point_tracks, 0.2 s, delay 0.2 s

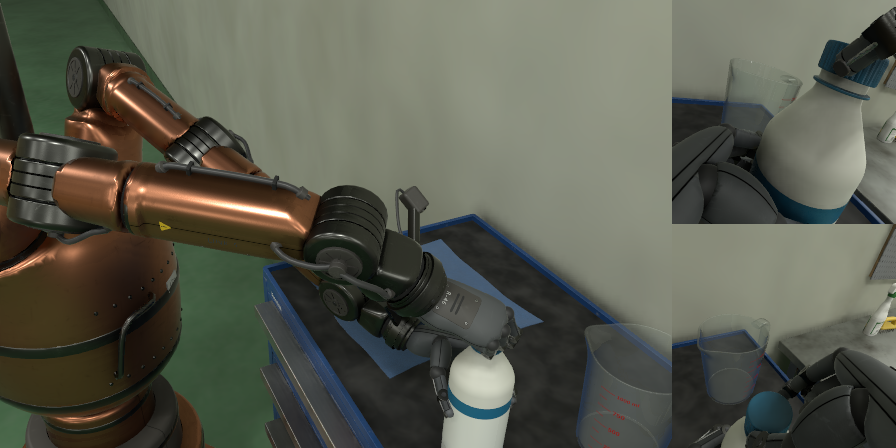R 165 119 676, 34 47 81, 82 29 -50, 19, tips 13 16 104, 12 58 105, 5 37 54, -8 34 48. L 167 208 733, 22 77 -59, -97 13 -19, 63, tips 13 -1 105, 18 -76 106, 4 -76 106, -10 -77 102. Camera 645, -1 -86 -51
0: (470.3, 290.2, 0.578)
1: (471.6, 326.4, 0.686)
2: (505.1, 339.9, 0.666)
3: (0.013, 0.016, 0.104)
4: (0.012, 0.058, 0.105)
5: (0.005, 0.037, 0.054)
6: (-0.008, 0.034, 0.048)
10: (445.0, 312.6, 0.804)
11: (444.9, 407.2, 0.725)
12: (510.7, 394.5, 0.741)
13: (0.013, -0.001, 0.105)
14: (0.018, -0.076, 0.106)
15: (0.004, -0.076, 0.106)
16: (-0.010, -0.077, 0.102)

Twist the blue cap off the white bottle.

0: (473.7, 293.6, 0.575)
1: (475.8, 330.4, 0.681)
2: (496.7, 337.4, 0.671)
3: (0.014, 0.038, 0.099)
4: (0.015, 0.037, 0.098)
5: (0.005, 0.038, 0.053)
6: (-0.008, 0.036, 0.047)
10: (445.2, 312.6, 0.804)
11: (450.9, 405.9, 0.726)
12: (504.8, 395.6, 0.740)
13: (0.016, -0.050, 0.093)
14: (0.017, -0.047, 0.102)
15: (0.004, -0.059, 0.103)
16: (-0.010, -0.068, 0.102)
